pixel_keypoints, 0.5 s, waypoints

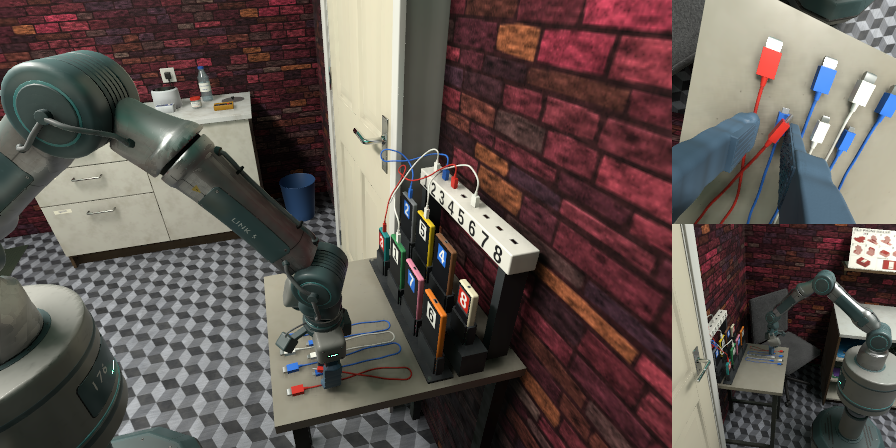R -18 268 726, 2 77 63, -26 -61 75, 26. Base. Camera 1360, -6 -85 -52

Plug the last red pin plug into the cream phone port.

R487655504491717519489703492 B500500500
